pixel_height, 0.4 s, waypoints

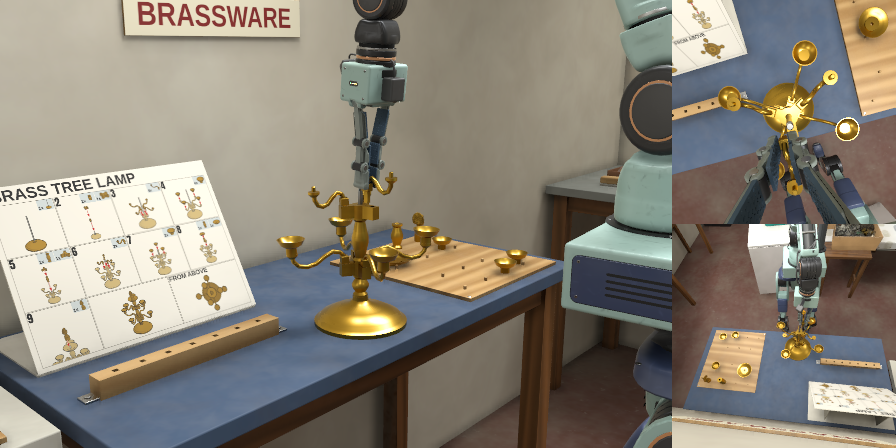R 50 200 1185, -7 100 7, 70 0 71, 13. Base. Camera 460, 0 23 97, 100 1 0

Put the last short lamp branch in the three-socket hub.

R370175259500499501487 B500499500
